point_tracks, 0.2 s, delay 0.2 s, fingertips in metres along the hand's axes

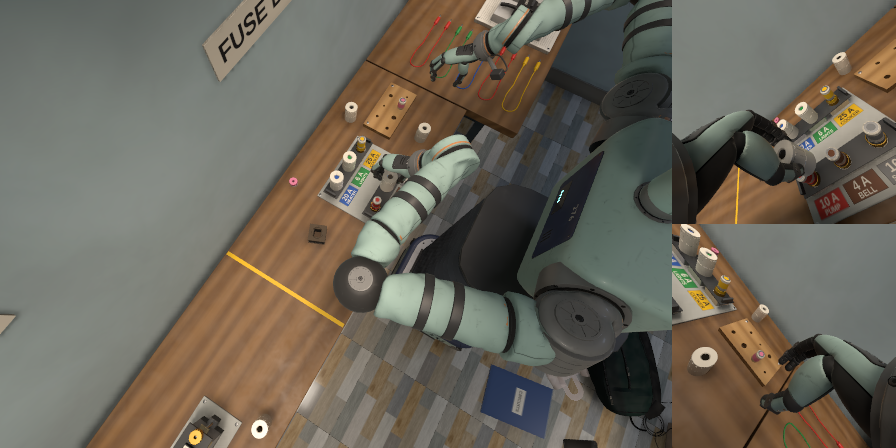R 293 -388 869, -2 30 95, -93 -36 9, 47, tips 12 10 105, 18 69 106, 3 69 106. L 130 -113 780, -2 30 95, 92 38 -10, 28, tips 13 -18 104, 18 -58 105, 3 -59 105. Base. Camera 860, 2 -30 -95
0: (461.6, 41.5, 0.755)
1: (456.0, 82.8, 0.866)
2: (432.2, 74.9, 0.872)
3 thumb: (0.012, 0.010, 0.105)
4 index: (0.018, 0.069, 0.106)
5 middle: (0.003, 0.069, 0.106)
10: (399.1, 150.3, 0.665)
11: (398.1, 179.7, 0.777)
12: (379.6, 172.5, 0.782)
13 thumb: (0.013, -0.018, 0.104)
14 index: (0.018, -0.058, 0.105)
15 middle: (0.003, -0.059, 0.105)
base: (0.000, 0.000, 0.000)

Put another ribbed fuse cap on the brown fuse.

0: (461.7, 41.6, 0.755)
1: (456.1, 82.9, 0.866)
2: (432.1, 75.0, 0.872)
10: (404.0, 141.9, 0.687)
11: (399.6, 169.9, 0.800)
12: (387.0, 165.8, 0.803)
13 thumb: (0.015, -0.042, 0.097)
14 index: (0.017, -0.042, 0.101)
15 middle: (0.004, -0.051, 0.103)
